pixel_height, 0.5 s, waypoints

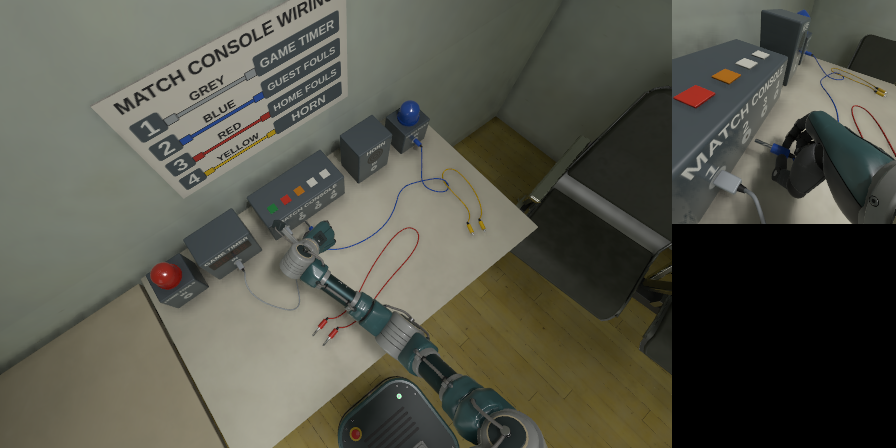R -111 1011 384, -25 91 33, 78 -1 63, 3, tips 19 33 107, 18 58 108, 7 45 65, -10 42 58, -22 41 52. Base. Camera 1042, -4 92 38, 100 4 0

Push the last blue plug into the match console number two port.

R313230032499499500497t500503499i501497498m500500501r500500500l500500500 B500500500
